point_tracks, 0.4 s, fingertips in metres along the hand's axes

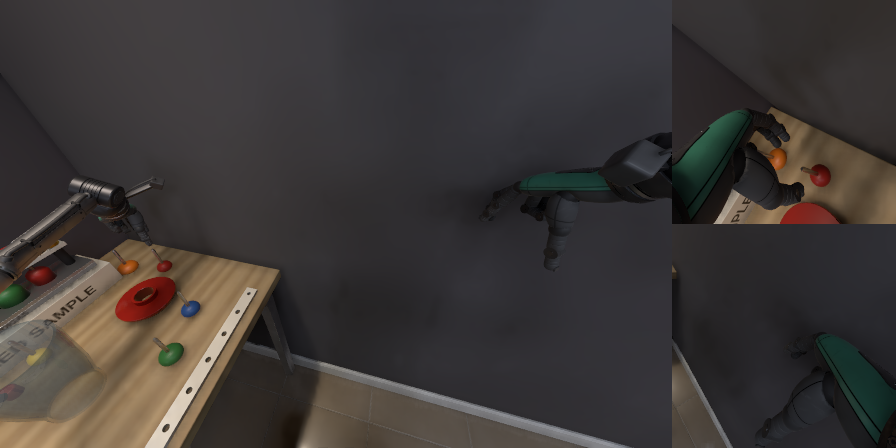R 293 19 363, 0 78 62, -26 -60 75, 96, tips 15 -12 123, 23 106 124, 6 106 125, -10 40 66, -21 39 60. L -552 33 647, 1 78 63, 72 43 -54, 55, tips 15 -12 124, 24 -82 125, 7 -82 126, -10 -40 66, -22 -39 60. Base. Head 0 36. Camera 573, 0 -78 -63
0: (562.8, 165.3, 0.288)
1: (550.7, 261.2, 0.319)
2: (487.9, 214.4, 0.407)
3 thumb: (0.015, -0.012, 0.123)
4 index: (0.023, 0.106, 0.124)
5 middle: (0.006, 0.106, 0.125)
6 ring: (-0.010, 0.040, 0.066)
7 little: (-0.021, 0.039, 0.060)
10: (118.1, 199.6, 0.571)
11: (147.3, 240.7, 0.626)
12: (140.4, 228.7, 0.667)
13 thumb: (0.015, -0.012, 0.124)
14 index: (0.024, -0.082, 0.125)
15 middle: (0.007, -0.082, 0.126)
16 ring: (-0.010, -0.040, 0.066)
17 little: (-0.022, -0.039, 0.060)
base: (0.000, 0.000, 0.000)
head: (0.000, 0.629)

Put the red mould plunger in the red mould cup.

0: (563.0, 165.1, 0.288)
1: (550.9, 261.2, 0.319)
2: (488.0, 214.4, 0.406)
10: (124.3, 210.2, 0.589)
11: (152.2, 249.2, 0.645)
12: (145.2, 237.0, 0.686)
17 little: (-0.021, -0.039, 0.060)
head: (-0.003, 0.626)
